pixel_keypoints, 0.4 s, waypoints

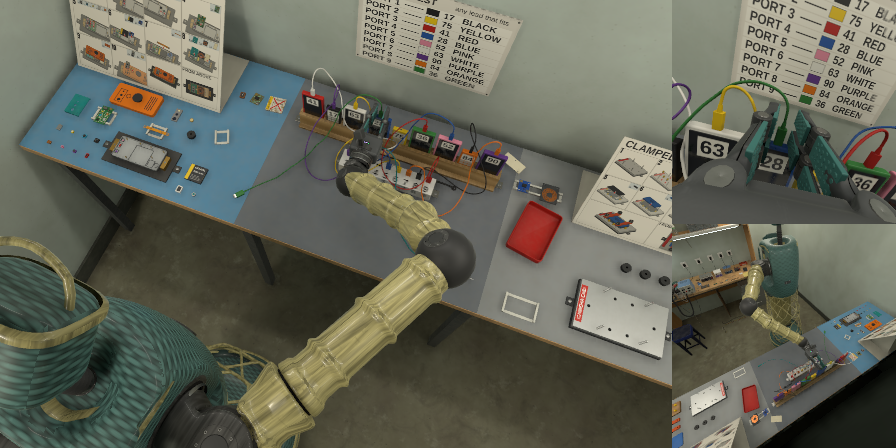R 127 -315 1484, 36 -86 35, 93 34 -13, 23. Base. Camera 2242, 0 -38 -93

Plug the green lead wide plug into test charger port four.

R502431427510388455523398458
